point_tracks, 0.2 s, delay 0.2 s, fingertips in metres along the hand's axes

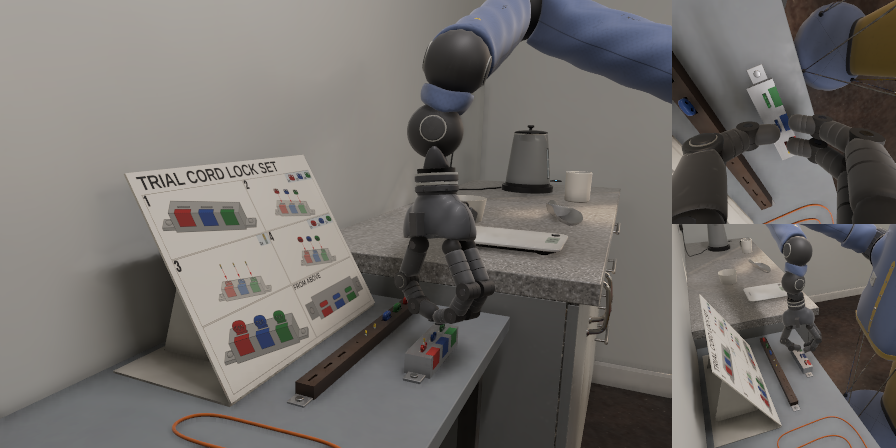R 146 134 801, 3 100 5, 62 2 -78, 8, tips 0 -16 159, 15 14 160, -15 14 160. Camera 334, 1 -98 -18
0: (436.9, 233.6, 0.796)
1: (431.7, 317.5, 0.812)
2: (446.9, 320.4, 0.790)
3 thumb: (0.000, -0.016, 0.159)
4 index: (0.015, 0.014, 0.160)
5 middle: (-0.015, 0.014, 0.160)

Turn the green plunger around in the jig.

0: (443.9, 235.5, 0.825)
1: (431.7, 314.9, 0.846)
2: (442.7, 319.5, 0.821)
3 thumb: (0.000, -0.016, 0.158)
5 middle: (-0.015, 0.014, 0.159)
